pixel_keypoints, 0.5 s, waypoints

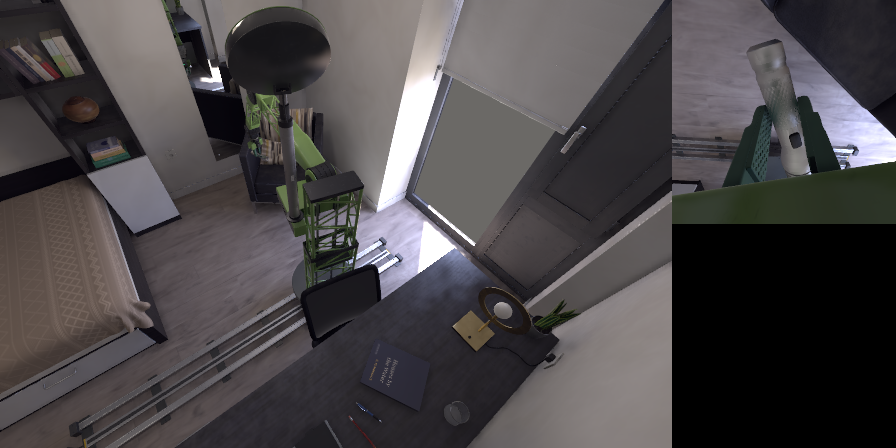R -631 -555 2390, -4 63 78, 57 -62 53, 29. Base. Camera 2345, 4 -63 -78

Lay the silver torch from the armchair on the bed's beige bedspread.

R419377500420397503422394496 B473626596
